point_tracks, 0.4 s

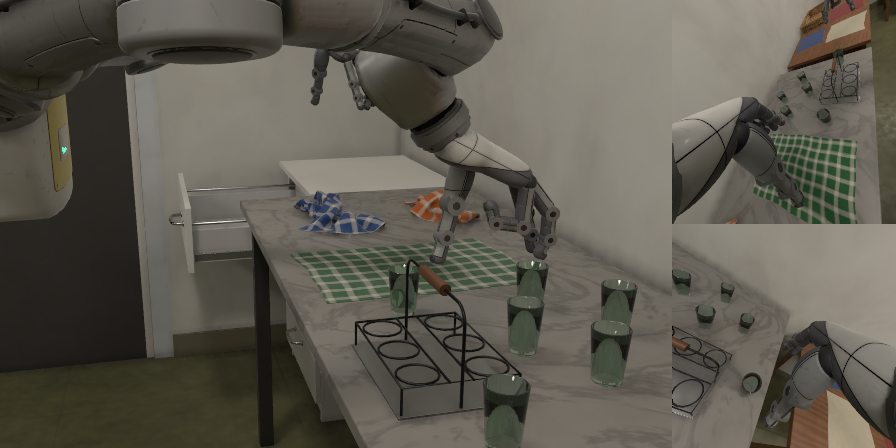R 172 26 851, 1 95 32, 99 -5 14, 102, tips 9 -7 134, 26 110 136, 6 111 135, -10 43 72. L 3 -244 1480, 0 96 26, -82 -15 56, 104, tips 9 10 133, 25 -112 135, 6 -113 135, -11 -113 131. Base. Camera 1319, 0 -96 -26
0: (491.9, 142.8, 0.813)
1: (433.9, 249.2, 0.842)
2: (536.4, 242.9, 0.860)
3: (0.009, -0.007, 0.134)
4: (0.026, 0.110, 0.136)
5: (0.006, 0.111, 0.135)
6: (-0.010, 0.043, 0.072)
10: (336.3, 37.7, 1.448)
11: (311.7, 98.2, 1.514)
12: (362.6, 101.8, 1.446)
13: (0.009, 0.010, 0.133)
14: (0.025, -0.112, 0.135)
15: (0.006, -0.113, 0.135)
16: (-0.011, -0.113, 0.131)
base: (0.000, 0.000, 0.000)

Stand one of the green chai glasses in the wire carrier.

0: (500.3, 202.6, 0.828)
1: (448.0, 296.3, 0.882)
2: (543.4, 297.7, 0.870)
3: (0.010, -0.003, 0.134)
4: (0.026, 0.104, 0.135)
5: (0.006, 0.104, 0.135)
6: (-0.010, 0.043, 0.071)
10: (336.5, 37.9, 1.448)
11: (311.8, 98.4, 1.515)
12: (362.8, 102.0, 1.446)
